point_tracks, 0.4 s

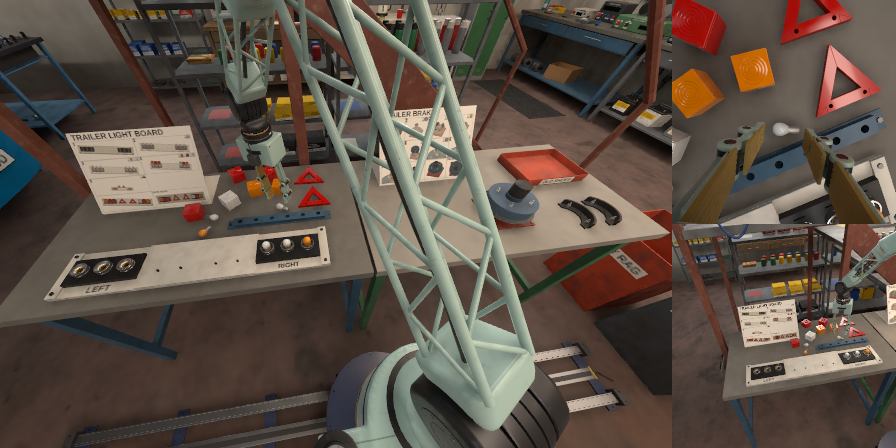R -225 -114 866, 5 65 76, 92 26 -28, 63. Base. Camera 675, 0 -63 -77
0: (268.1, 167.6, 0.775)
1: (267.8, 191.2, 0.878)
2: (286.0, 195.9, 0.854)
base: (0.000, 0.000, 0.000)

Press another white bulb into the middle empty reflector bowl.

0: (264.2, 166.7, 0.779)
1: (272.4, 189.6, 0.885)
2: (278.1, 196.9, 0.850)
